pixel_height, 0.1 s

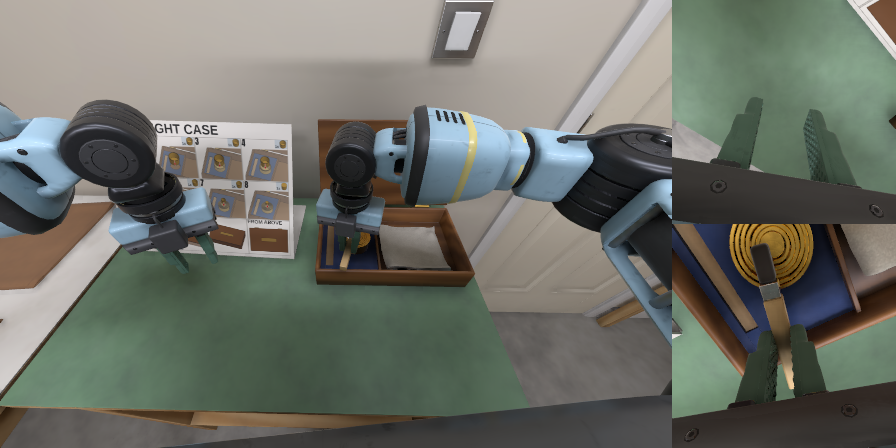R 26 389 307, 1 100 0, 97 -1 -26, 13. L -231 334 232, -1 100 -1, 90 1 43, 35. Base. Camera 483, 0 73 69, 100 0 0

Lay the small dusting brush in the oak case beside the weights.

R335234093501480501488 L197259149500500500500 B500500500
